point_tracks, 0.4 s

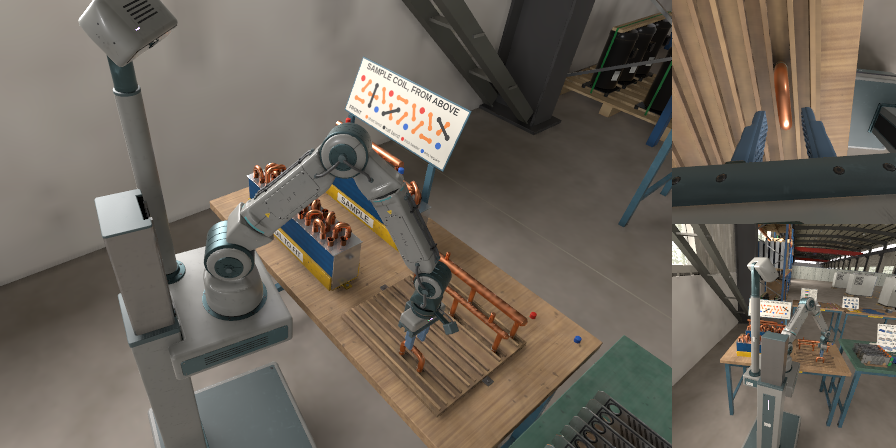R 202 296 1238, -7 77 64, -79 35 -51, 34. Base. Camera 1097, 6 -77 -64
0: (423.2, 308.2, 1.161)
1: (421.8, 334.0, 1.252)
2: (406.8, 344.1, 1.224)
base: (0.000, 0.000, 0.000)

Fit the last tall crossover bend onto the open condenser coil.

0: (423.2, 309.0, 1.162)
1: (421.0, 335.2, 1.251)
2: (407.8, 344.2, 1.227)
